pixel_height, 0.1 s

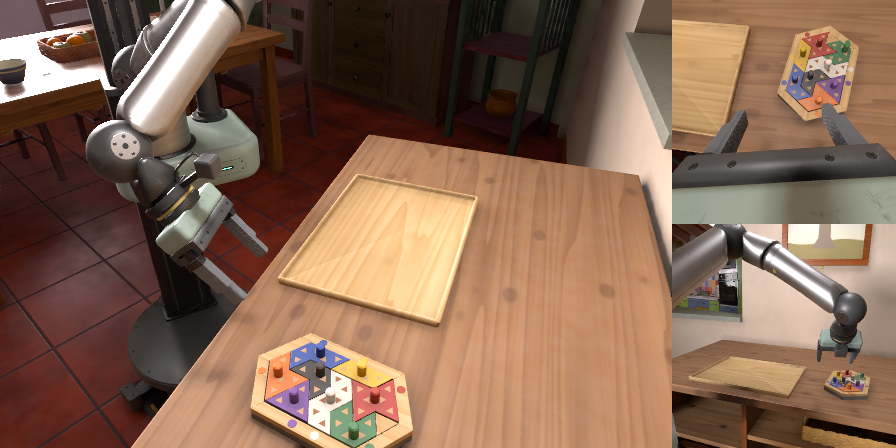R -125 442 526, 64 76 -11, -17 0 -99, 90. Base. Camera 593, 0 57 82, 100 0 0

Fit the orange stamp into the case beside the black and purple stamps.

R246267154500500500500 B500500500
